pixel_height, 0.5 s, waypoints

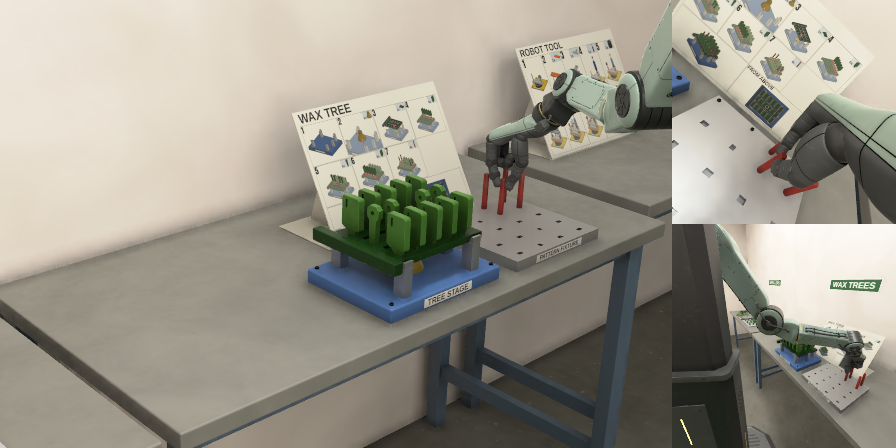R 377 786 2178, -4 100 4, -77 -6 63, 0, tips 20 41 148, 22 67 150, 8 52 88, -13 48 78. Base. Camera 863, 1 38 93, 100 -2 0

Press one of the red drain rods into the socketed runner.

R495153148t501509497i502490497m500500492r500501493 B500500500
